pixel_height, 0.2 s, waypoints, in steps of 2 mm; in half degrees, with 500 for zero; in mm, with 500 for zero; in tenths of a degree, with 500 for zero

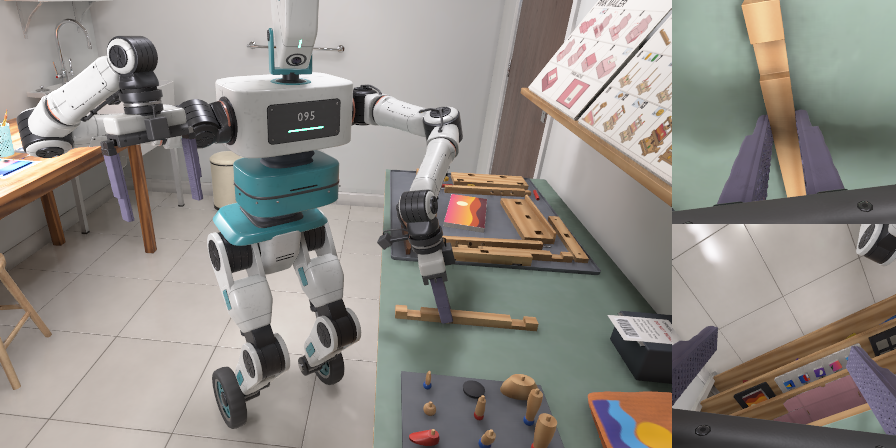R -309 356 799, 10 99 -10, 67 0 74, 128. L 254 608 828, 33 94 -3, 11 0 99, 23. Base. Camera 1379, 1 44 90, 100 -3 0

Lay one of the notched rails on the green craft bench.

R163202512500500501500 L444311385499500501515
